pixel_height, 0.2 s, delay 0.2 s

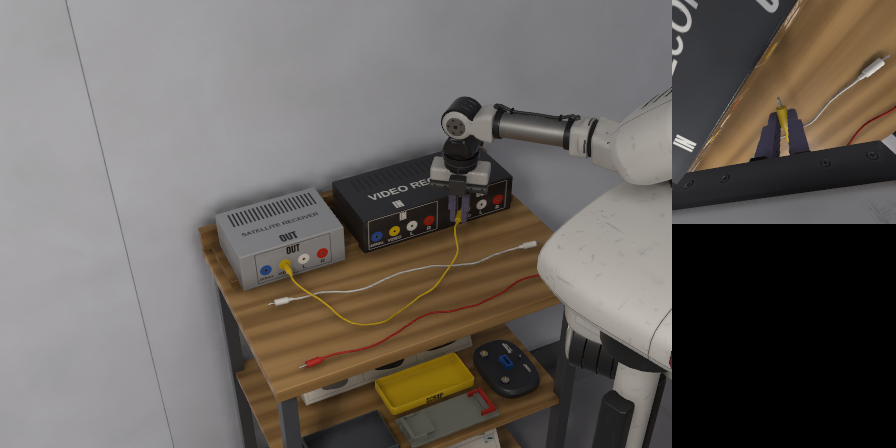R 192 1066 1461, 0 100 1, 96 0 -26, 11. Base. Camera 1143, -3 59 80, 100 5 0

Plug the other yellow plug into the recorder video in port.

R421226074500443500489 B500500500
